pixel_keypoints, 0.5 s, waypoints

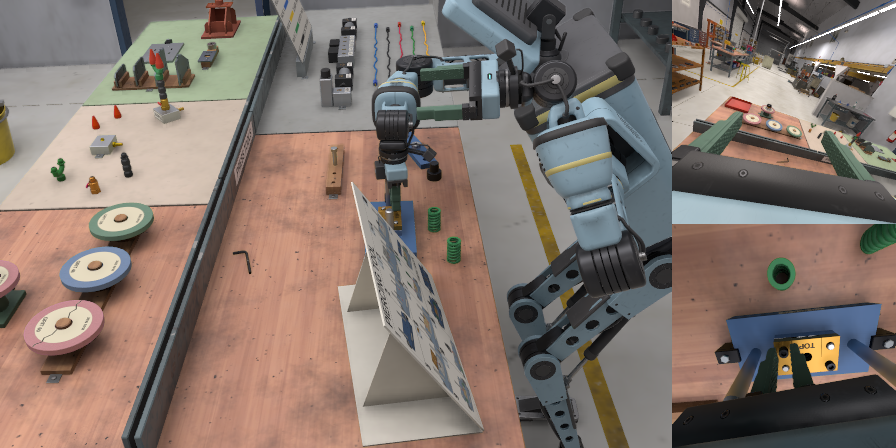R 144 -51 1799, 7 84 54, 8 53 -84, 18. L 152 -221 1252, -98 3 20, 13 -67 73, 110. Base. Camera 1013, -7 -84 -54

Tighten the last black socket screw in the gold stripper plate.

R556402500558463496558470504 L660297500 B500500500
